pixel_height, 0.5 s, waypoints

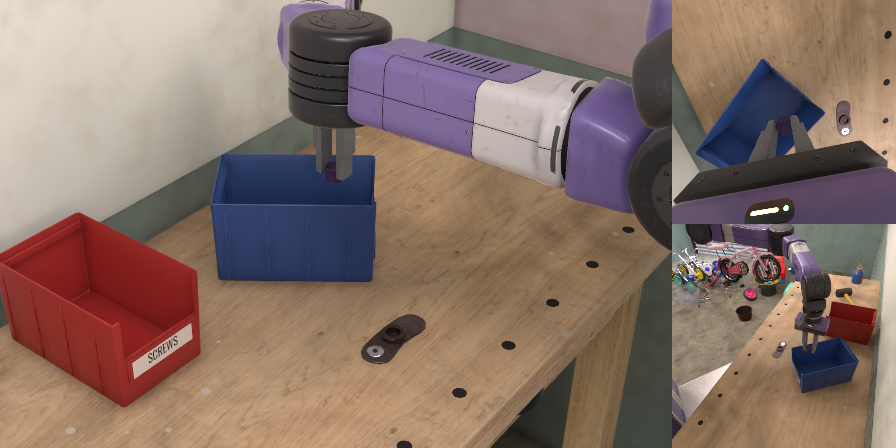R -2 754 1324, 1 100 -1, 79 -1 -62, 24. Camera 920, 0 54 84, 100 0 0

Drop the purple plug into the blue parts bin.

R322214070501500501496
